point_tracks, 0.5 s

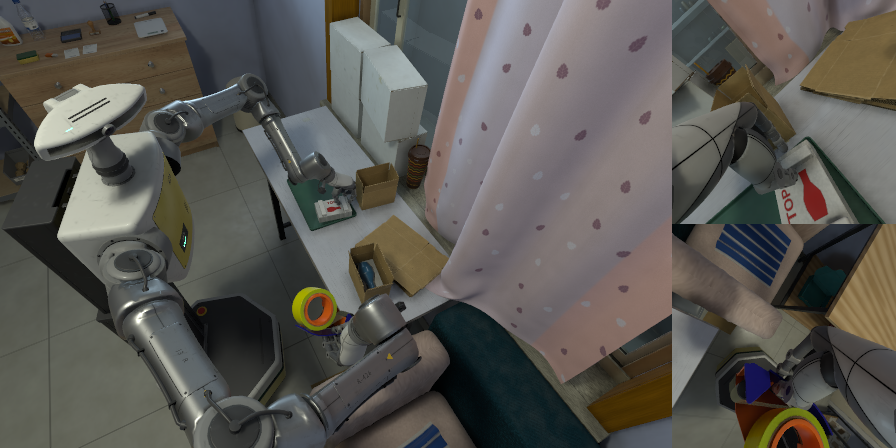R -2 273 902, -49 -8 87, -1 100 9, 0, tips 17 42 133, 25 56 135, 6 56 134, -12 54 131. L 33 -89 1430, 0 62 79, -97 20 -16, 16, tips 15 -28 134, 16 -73 136, 7 -47 80, -11 -43 71. Base. Camera 1881, 0 -61 -79
0: (360.8, 351.7, 0.798)
1: (334.2, 329.1, 0.901)
2: (334.1, 336.9, 0.903)
3: (0.017, 0.042, 0.133)
4: (0.025, 0.056, 0.135)
5: (0.006, 0.056, 0.134)
6: (-0.012, 0.054, 0.131)
10: (344.1, 178.7, 1.336)
11: (339.1, 201.3, 1.427)
12: (347.8, 199.5, 1.433)
13: (0.015, -0.028, 0.134)
14: (0.016, -0.073, 0.136)
15: (0.007, -0.047, 0.080)
16: (-0.011, -0.043, 0.071)
base: (0.000, 0.000, 0.000)

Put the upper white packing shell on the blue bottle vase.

0: (360.8, 351.6, 0.797)
1: (334.2, 328.9, 0.901)
2: (334.1, 336.7, 0.902)
3: (0.010, 0.077, 0.114)
4: (0.020, 0.034, 0.124)
5: (0.006, 0.052, 0.132)
6: (-0.011, 0.049, 0.128)
10: (344.1, 179.4, 1.337)
11: (341.1, 201.5, 1.431)
12: (346.0, 200.5, 1.434)
13: (0.017, -0.037, 0.134)
14: (0.018, -0.061, 0.136)
15: (0.007, -0.047, 0.079)
